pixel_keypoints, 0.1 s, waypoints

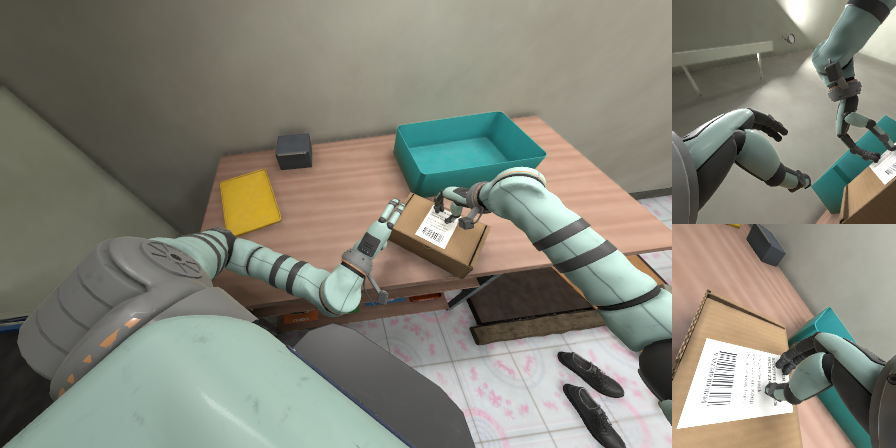R 282 -25 587, 6 56 83, -32 -77 55, 23, tips 13 21 105, 18 56 105, 4 57 105. L 127 -11 493, 55 -45 70, -18 76 63, 60, tips 12 -3 105, 18 -75 105, 4 -76 106. Base. Head 33 50. Camera 1365, -6 -57 -82

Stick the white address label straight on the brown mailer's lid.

R624437518612496511601474518t500500500i500502501m500501501 L532533502551509498563470507t500500500i500500500m500500500 B500500500 E500500
